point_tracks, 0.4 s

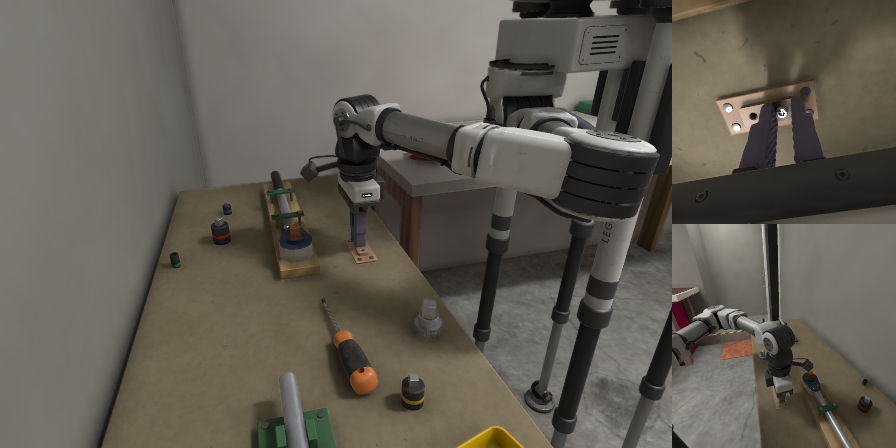R 42 25 792, 3 90 44, -23 -42 88, 14. Camera 392, -4 -90 -44
0: (356.7, 175.5, 0.740)
1: (359.8, 240.4, 0.777)
2: (354.7, 232.2, 0.807)

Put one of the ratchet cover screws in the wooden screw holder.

0: (356.6, 173.0, 0.736)
1: (360.5, 239.5, 0.770)
2: (354.0, 229.0, 0.808)
